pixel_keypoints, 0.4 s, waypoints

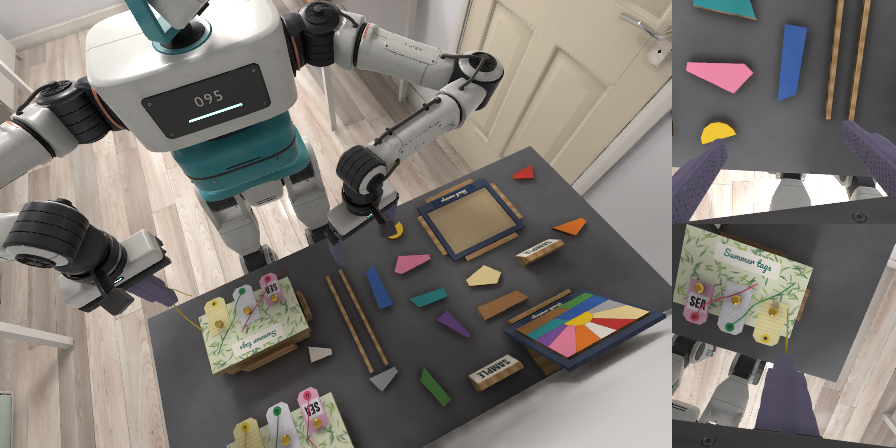R -302 132 608, 8 47 88, -82 53 -20, 0. L 62 37 758, 9 47 88, -80 55 -22, 128. Base. Camera 1598, -9 -47 -88

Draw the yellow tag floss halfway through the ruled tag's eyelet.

R312549507356580507343592505 L525485500500552499551496500 B500500500
